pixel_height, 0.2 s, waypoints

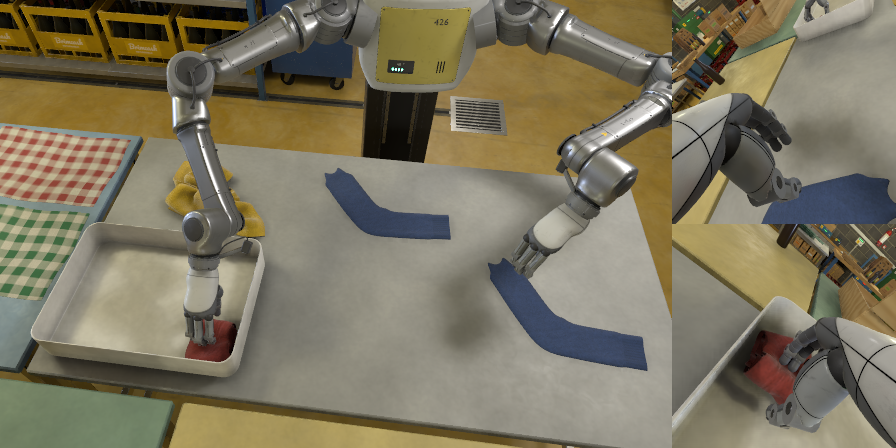R -266 1032 526, -1 100 -7, -12 -7 -99, 54, tips 13 18 134, 23 88 134, 6 87 134, -12 82 132. L 421 890 612, 0 100 1, 81 0 58, 44, tips 14 -21 134, 25 -81 135, 7 -81 135, -11 -81 131. Base. Camera 1065, 1 79 62, 100 -1 0

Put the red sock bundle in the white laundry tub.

R212322044500500500499t500502501i500500501m500501501r500501500 L529257175500500500501t500500500i500500500m500500500 B500500500
